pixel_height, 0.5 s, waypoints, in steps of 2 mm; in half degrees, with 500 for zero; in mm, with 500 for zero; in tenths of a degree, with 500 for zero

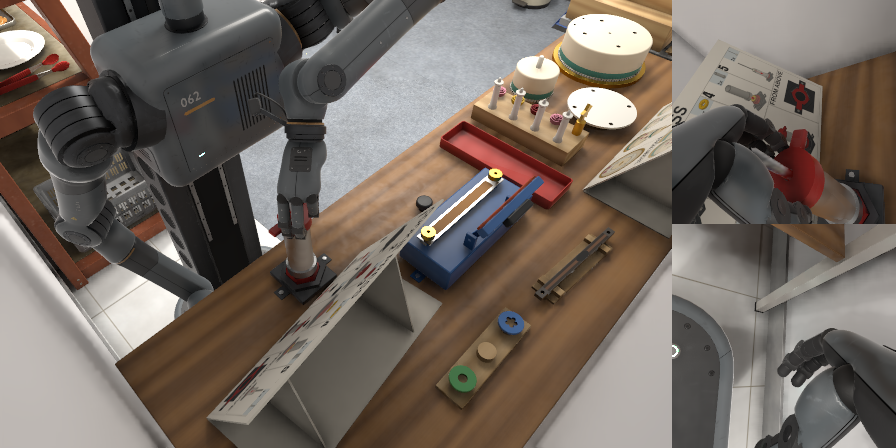R -371 1250 574, -29 88 36, 5 40 -92, 66, tips 16 5 124, 27 88 125, 6 88 125, -13 40 67. L -78 641 549, 3 100 -2, 11 2 99, 47, tips 19 -13 124, 27 -80 125, 6 -75 124, -14 -43 56. Base. Camera 1621, -2 77 64, 100 2 0

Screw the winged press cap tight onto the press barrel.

R207358186500500500501t500500500i500500500m500500500r500500500 L297216490500501500516t499509500i501491500m500488500r500501503 B500500500
